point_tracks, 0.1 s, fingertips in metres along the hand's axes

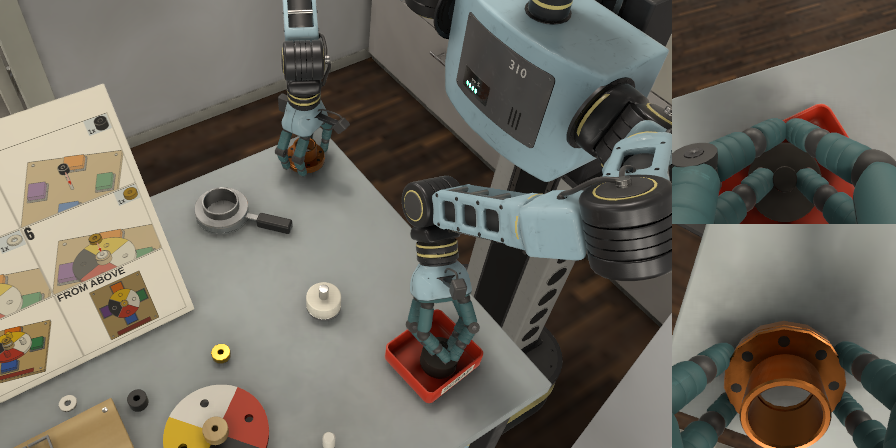R -59 -135 1306, -2 64 77, -52 65 -55, 59, tips 19 -37 131, 19 38 131, -19 39 131, -19 -37 131. L 163 184 996, 12 98 18, -98 14 -14, 0, tips 19 7 131, 19 -6 130, -19 -14 131, -19 15 131. Camera 945, 2 -64 -77
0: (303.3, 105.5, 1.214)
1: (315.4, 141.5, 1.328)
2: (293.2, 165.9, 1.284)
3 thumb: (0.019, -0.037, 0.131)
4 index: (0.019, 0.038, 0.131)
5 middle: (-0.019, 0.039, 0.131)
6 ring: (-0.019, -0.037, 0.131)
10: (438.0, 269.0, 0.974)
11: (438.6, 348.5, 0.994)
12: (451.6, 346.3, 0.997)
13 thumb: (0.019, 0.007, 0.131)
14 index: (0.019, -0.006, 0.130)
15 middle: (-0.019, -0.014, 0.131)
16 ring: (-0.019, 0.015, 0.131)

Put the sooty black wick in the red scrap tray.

0: (303.4, 105.3, 1.213)
1: (313.5, 143.6, 1.323)
2: (295.5, 163.3, 1.288)
3 thumb: (0.018, -0.007, 0.123)
4 index: (0.020, -0.008, 0.113)
5 middle: (-0.018, -0.008, 0.113)
6 ring: (-0.018, 0.008, 0.114)
10: (438.3, 268.7, 0.973)
11: (437.2, 348.6, 0.993)
12: (453.5, 345.7, 0.997)
13 thumb: (0.019, 0.014, 0.132)
14 index: (0.019, -0.013, 0.131)
15 middle: (-0.019, -0.016, 0.131)
16 ring: (-0.019, 0.017, 0.131)
